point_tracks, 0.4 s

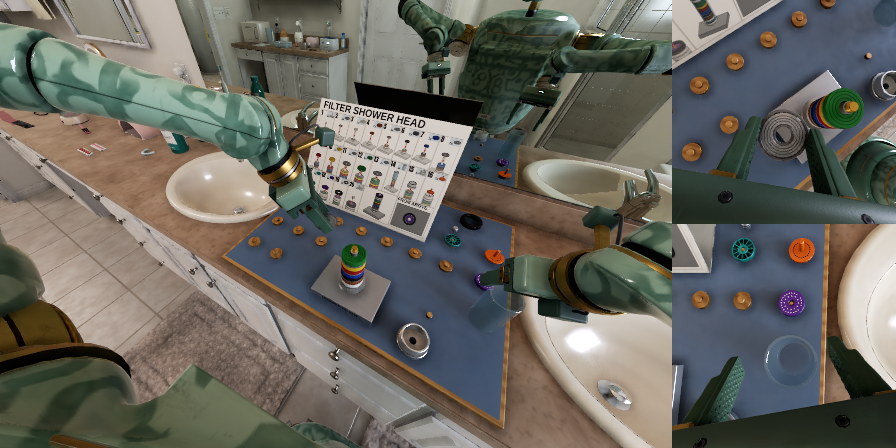R 305 105 385, 13 30 95, 96 19 -20, 80. L -23 -13 450, 46 57 68, 18 69 -70, 44. Base. Camera 493, 0 -71 -71
0: (576.3, 281.2, 0.272)
1: (482.6, 278.0, 0.395)
2: (548.6, 292.7, 0.376)
10: (286.3, 172.9, 0.369)
11: (325.6, 227.8, 0.428)
12: (321.1, 206.1, 0.473)
base: (0.000, 0.000, 0.000)

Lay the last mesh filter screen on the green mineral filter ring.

0: (576.5, 281.3, 0.272)
1: (482.6, 278.0, 0.395)
2: (548.6, 292.7, 0.376)
10: (316.0, 185.6, 0.335)
11: (351.9, 247.8, 0.386)
12: (350.4, 222.7, 0.430)
